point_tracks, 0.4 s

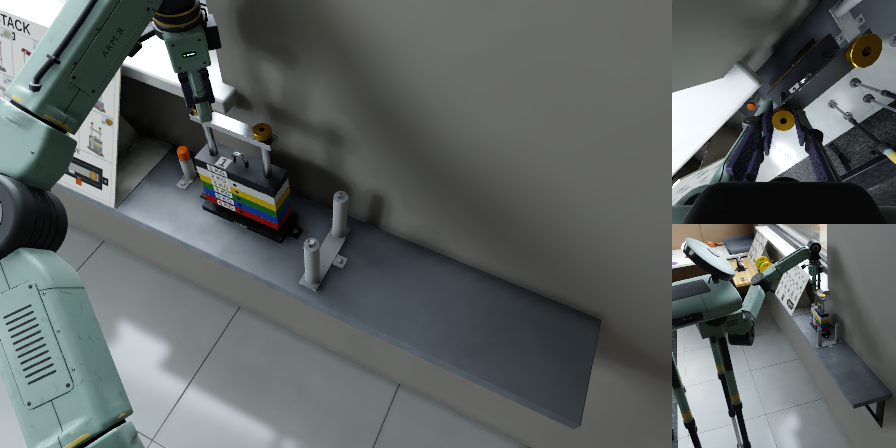R -212 -190 779, -2 56 83, 35 78 -52, 28. Base. Camera 806, 2 -56 -83
0: (182.4, 35.3, 0.680)
1: (197.3, 92.5, 0.792)
2: (203.6, 112.2, 0.767)
base: (0.000, 0.000, 0.000)

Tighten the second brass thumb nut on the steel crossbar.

0: (181.8, 34.8, 0.681)
1: (208.9, 94.7, 0.790)
2: (189.6, 109.2, 0.770)
